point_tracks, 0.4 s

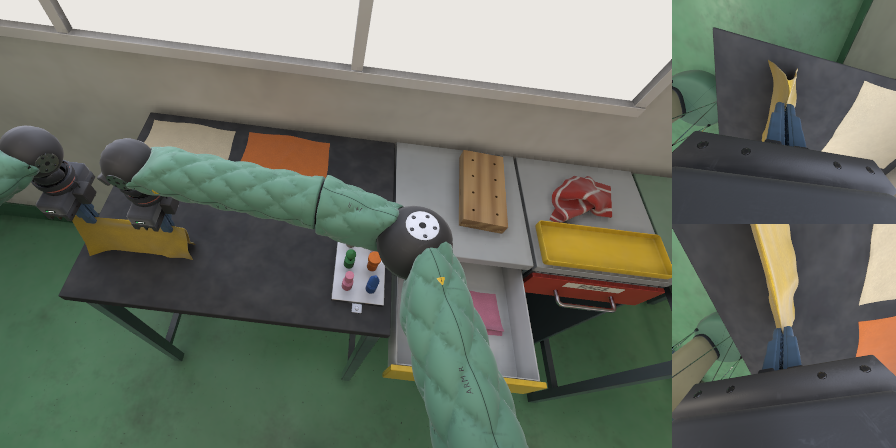R -371 3 823, -7 51 86, 9 -85 51, 2. L -540 -17 822, -8 51 85, 8 -85 52, 2. Base. Camera 1709, 7 -51 -86
0: (147.0, 193.0, 0.720)
1: (164.9, 228.7, 0.818)
2: (168.1, 220.2, 0.829)
10: (59.4, 182.2, 0.719)
11: (91.7, 211.2, 0.827)
12: (87.4, 219.6, 0.816)
base: (0.000, 0.000, 0.000)

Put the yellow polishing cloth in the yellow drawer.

0: (155.5, 178.5, 0.672)
1: (173.6, 218.0, 0.769)
2: (176.6, 209.9, 0.780)
10: (60.9, 167.4, 0.670)
11: (94.8, 200.7, 0.777)
12: (90.7, 208.7, 0.767)
